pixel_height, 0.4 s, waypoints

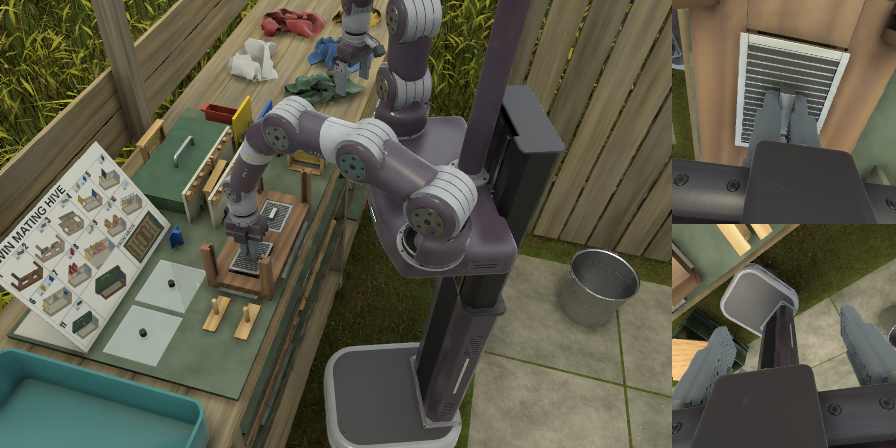R 70 820 1300, 0 100 1, 62 -1 79, 94. L -186 1080 906, 3 100 -5, -96 5 27, 11. Base. Camera 1151, 2 73 68, 100 -3 0

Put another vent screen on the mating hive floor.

R352081331 L249254060500500500489 B500500500
